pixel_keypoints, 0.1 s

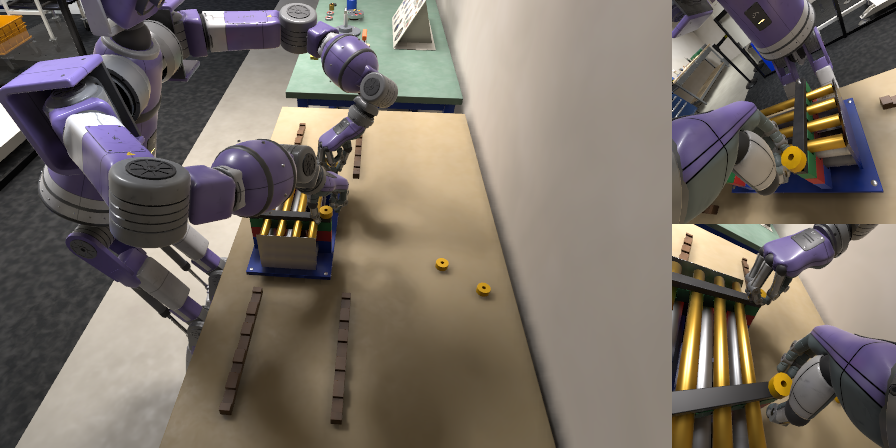R -22 -27 974, 0 73 68, 66 -51 55, 43, tips 15 18 124, 24 76 126, 7 76 126, -10 40 66. L -3 -145 1099, 1 75 66, 94 -23 25, 6, tips 9 -38 121, 21 -66 126, 6 -52 120, -10 -43 56. Base. Camera 784, 0 -73 -68

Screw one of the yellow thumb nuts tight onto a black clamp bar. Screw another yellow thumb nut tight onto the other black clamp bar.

R488414501479490499500468502t500500500i500500500m500500500r500500500 L496349506500411506493412510t509477491i500523493m499504499r500500500 B500500500
